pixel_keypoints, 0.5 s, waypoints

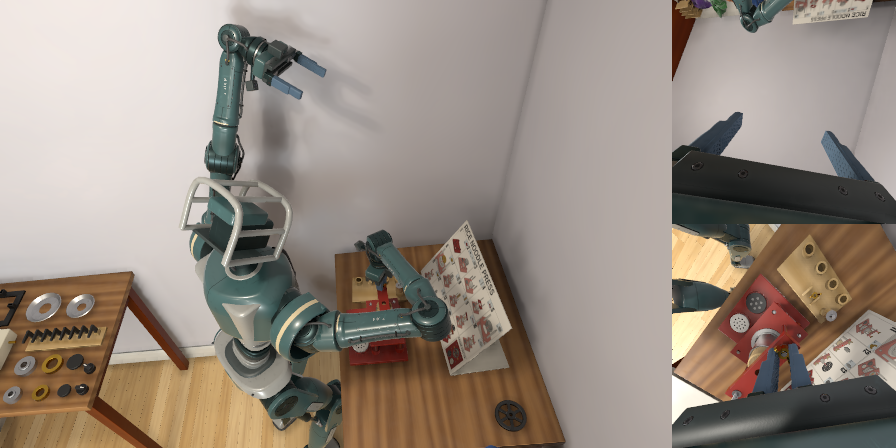R 146 193 1444, 10 67 73, 51 -67 54, 15. L -62 -332 1051, 86 51 -6, 42 -63 65, 110. Base. Camera 2212, -10 -67 -73

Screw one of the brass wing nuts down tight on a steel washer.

R543554500541588507548588492 L429250500 B500500500
